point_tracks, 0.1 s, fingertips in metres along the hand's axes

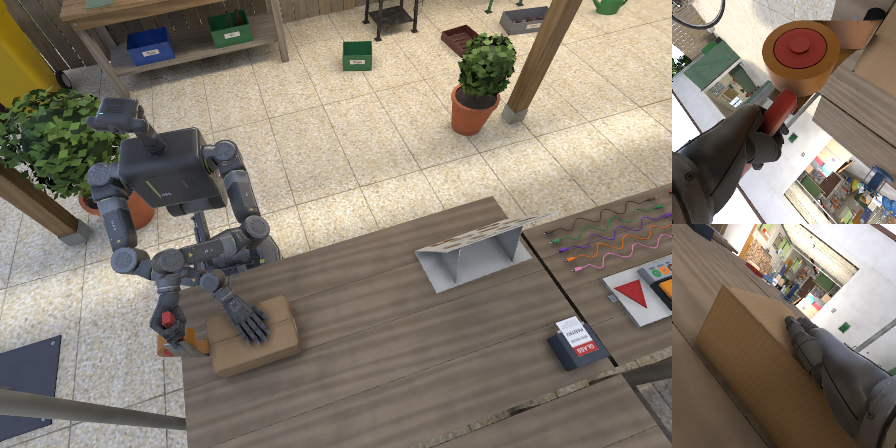R -285 360 1251, 36 73 58, 60 29 -74, 29, tips 52 104 74, 27 143 96, 4 153 102, -17 145 97, -40 125 83. L -410 316 954, 69 68 -25, 69 -72 -4, 0, tips 20 -73 92, 21 -76 126, 6 -32 80, -7 -26 73, -17 -27 81. Base. Camera 1281, -5 -54 -84
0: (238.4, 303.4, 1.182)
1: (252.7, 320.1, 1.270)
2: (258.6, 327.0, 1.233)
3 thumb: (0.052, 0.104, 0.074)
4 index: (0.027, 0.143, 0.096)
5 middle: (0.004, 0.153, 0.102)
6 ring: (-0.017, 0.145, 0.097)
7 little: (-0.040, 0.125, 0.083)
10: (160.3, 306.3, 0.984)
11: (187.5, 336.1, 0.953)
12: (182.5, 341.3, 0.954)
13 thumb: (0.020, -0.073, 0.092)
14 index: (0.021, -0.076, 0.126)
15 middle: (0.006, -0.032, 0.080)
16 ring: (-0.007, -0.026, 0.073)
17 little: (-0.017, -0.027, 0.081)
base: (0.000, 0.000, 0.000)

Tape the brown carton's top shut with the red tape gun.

0: (239.2, 304.7, 1.188)
1: (253.6, 321.7, 1.273)
2: (257.8, 326.7, 1.248)
3 thumb: (0.052, 0.104, 0.076)
4 index: (0.027, 0.140, 0.100)
5 middle: (0.006, 0.147, 0.109)
6 ring: (-0.018, 0.142, 0.101)
7 little: (-0.041, 0.125, 0.084)
10: (172.3, 301.5, 0.981)
11: (199.6, 332.8, 0.957)
12: (194.0, 337.7, 0.956)
13 thumb: (0.020, -0.084, 0.073)
14 index: (0.021, -0.058, 0.124)
15 middle: (0.006, -0.027, 0.074)
16 ring: (-0.008, -0.027, 0.071)
17 little: (-0.015, -0.027, 0.079)
